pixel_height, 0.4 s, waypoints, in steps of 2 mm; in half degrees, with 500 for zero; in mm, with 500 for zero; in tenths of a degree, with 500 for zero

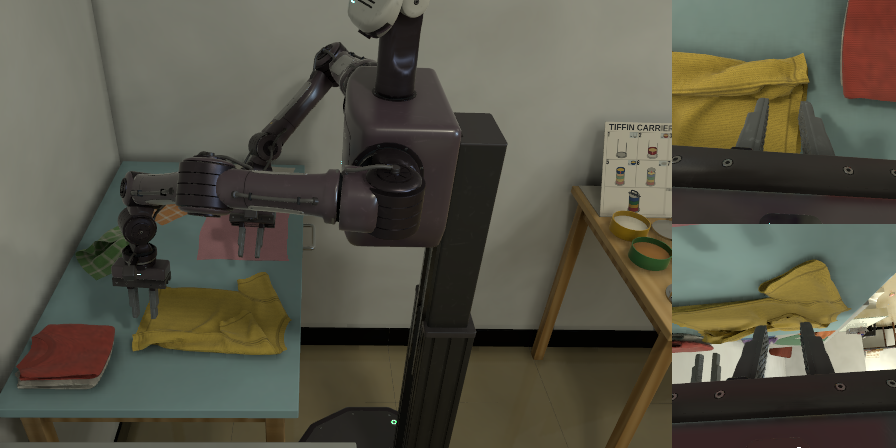R -177 936 1212, -3 62 -79, 100 0 -4, 30. L -376 934 987, -1 98 -18, -100 0 4, 29. Base. Camera 1868, 2 57 82, 100 -4 0

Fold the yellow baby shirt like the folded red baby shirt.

R248252466500500500500 L143313489531500499494 B500500500
